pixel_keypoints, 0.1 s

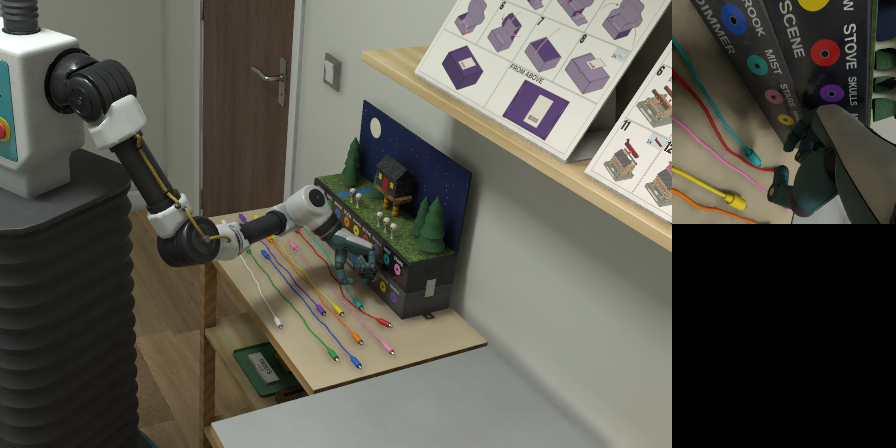R 53 141 1898, 14 99 -7, 90 -10 41, 9, tips 17 29 105, 18 63 107, 6 43 74, -11 40 66, -22 40 59. Base. Camera 1067, 8 -88 -47

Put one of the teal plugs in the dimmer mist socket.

R512517508516596502530592503t500499501i499504501m501500501r501500500l500499500 B500500500
